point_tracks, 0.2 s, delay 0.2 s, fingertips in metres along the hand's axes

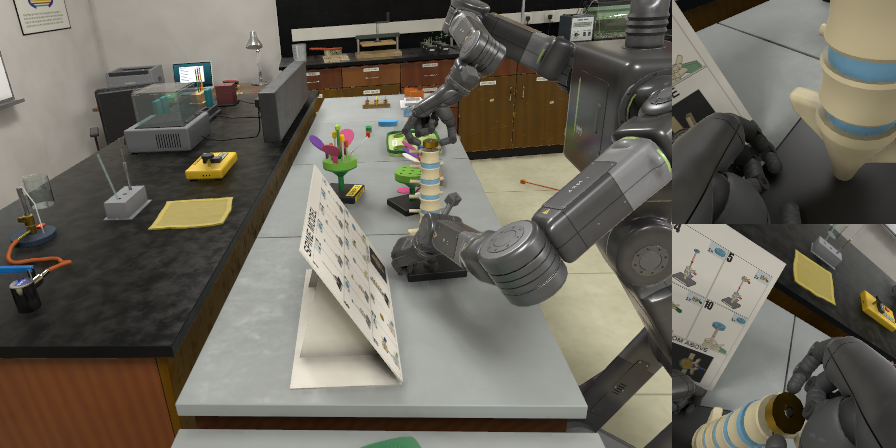R 208 -170 1203, 7 91 41, -96 -5 28, 25, tips 17 19 107, 17 73 109, 7 44 65, -10 42 57, -22 41 51. L 196 100 1274, 35 60 72, 82 18 -55, 15, tips 17 -26 106, 17 -68 108, 6 -43 74, -10 -40 66, -21 -39 59. Base. Camera 638, -7 -91 -40
0: (429.0, 91.4, 1.155)
1: (439.3, 146.2, 1.197)
2: (418.9, 146.0, 1.209)
3 thumb: (0.017, 0.019, 0.107)
4 index: (0.017, 0.073, 0.109)
5 middle: (0.007, 0.044, 0.065)
6 ring: (-0.010, 0.042, 0.057)
7 little: (-0.022, 0.041, 0.051)
10: (405.4, 235.9, 1.188)
11: (425.2, 267.6, 1.264)
12: (411.8, 264.2, 1.284)
13 thumb: (0.017, -0.026, 0.106)
14 index: (0.017, -0.068, 0.108)
15 middle: (0.006, -0.043, 0.074)
16 ring: (-0.010, -0.040, 0.066)
17 little: (-0.021, -0.039, 0.059)
base: (0.000, 0.000, 0.000)

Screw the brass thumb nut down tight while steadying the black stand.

0: (428.9, 91.6, 1.155)
1: (436.5, 144.4, 1.213)
2: (420.6, 148.4, 1.193)
3 thumb: (0.016, 0.019, 0.107)
4 index: (0.016, 0.075, 0.108)
5 middle: (0.007, 0.044, 0.073)
6 ring: (-0.010, 0.041, 0.064)
7 little: (-0.021, 0.039, 0.058)
10: (405.6, 237.1, 1.189)
11: (425.8, 268.8, 1.265)
12: (411.4, 265.2, 1.285)
13 thumb: (0.016, -0.024, 0.108)
14 index: (0.016, -0.069, 0.108)
